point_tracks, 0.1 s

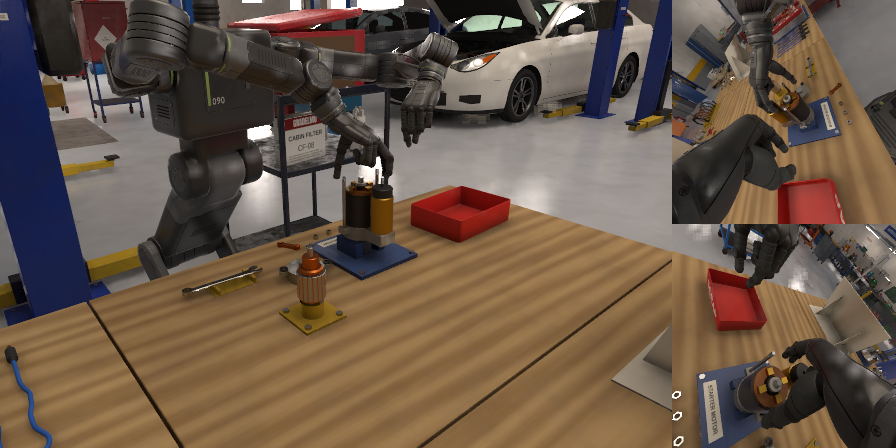R 55 -109 1085, 1 92 39, 99 3 -11, 90, tips 15 -6 124, 23 99 125, 6 99 125, -10 40 67, -21 39 60. L 183 -203 1198, 2 92 39, 53 -34 78, 10, tips 15 -29 125, 15 -65 125, 6 -43 74, -10 -40 66, -21 -39 59. Base. Camera 1312, -2 -92 -39
0: (360.6, 117.4, 1.038)
1: (335.0, 172.2, 1.091)
2: (385.5, 173.4, 1.079)
3: (0.015, -0.006, 0.124)
4: (0.023, 0.099, 0.125)
5: (0.006, 0.099, 0.125)
6: (-0.010, 0.040, 0.067)
7: (-0.021, 0.039, 0.060)
10: (413.1, 87.4, 1.151)
11: (413.5, 137.4, 1.209)
12: (408.5, 139.9, 1.186)
13: (0.015, -0.029, 0.125)
14: (0.015, -0.065, 0.125)
15: (0.006, -0.043, 0.074)
16: (-0.010, -0.040, 0.066)
17: (-0.021, -0.039, 0.059)
base: (0.000, 0.000, 0.000)

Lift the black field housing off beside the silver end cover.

0: (360.1, 131.8, 1.049)
1: (335.0, 185.3, 1.102)
2: (384.8, 186.5, 1.090)
3: (0.015, -0.006, 0.125)
4: (0.023, 0.100, 0.125)
5: (0.006, 0.099, 0.126)
6: (-0.010, 0.040, 0.066)
7: (-0.022, 0.039, 0.059)
10: (413.2, 87.4, 1.151)
11: (413.6, 137.4, 1.209)
12: (408.5, 140.0, 1.186)
15: (0.006, -0.043, 0.075)
16: (-0.010, -0.040, 0.065)
17: (-0.021, -0.039, 0.058)
